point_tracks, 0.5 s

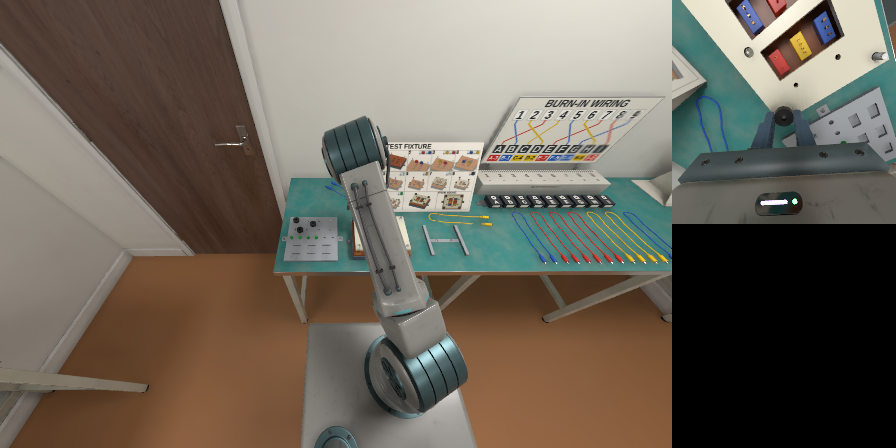R 86 -35 907, 0 63 77, -49 67 -55, 26. Base. Camera 1573, 0 -63 -78
0: (358.7, 192.5, 0.814)
1: (358.5, 210.7, 0.920)
2: (353.6, 218.1, 0.895)
base: (0.000, 0.000, 0.000)

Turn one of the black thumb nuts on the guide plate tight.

0: (358.6, 192.8, 0.815)
1: (360.3, 214.2, 0.909)
2: (351.8, 214.8, 0.907)
